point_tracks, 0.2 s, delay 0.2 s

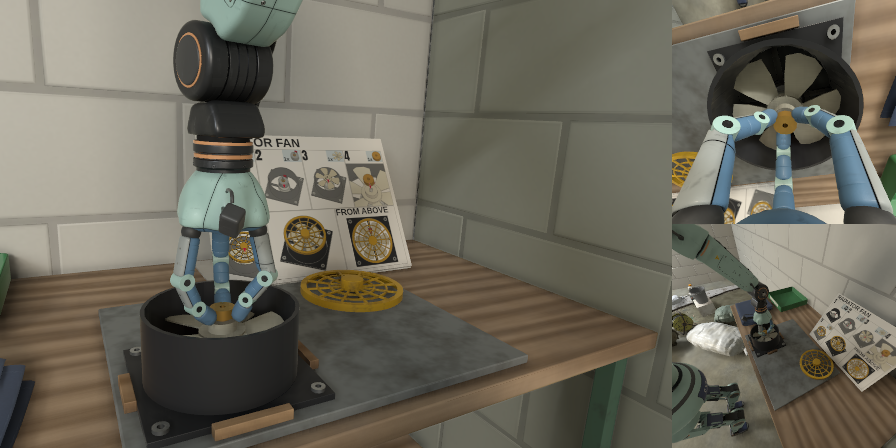R -122 90 518, -5 98 21, -98 -9 20, 20, tips 0 -17 146, 17 9 147, -15 8 146. Camera 299, 5 -98 -21
0: (222.6, 196.4, 0.493)
1: (239.9, 307.5, 0.514)
2: (206.0, 302.8, 0.522)
3: (0.000, -0.017, 0.146)
4: (0.017, 0.009, 0.147)
5: (-0.015, 0.008, 0.146)

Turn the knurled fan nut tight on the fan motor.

0: (222.0, 196.4, 0.493)
1: (225.0, 309.3, 0.508)
2: (219.7, 300.9, 0.530)
3: (0.000, -0.005, 0.140)
4: (-0.001, 0.000, 0.136)
5: (0.001, -0.001, 0.137)
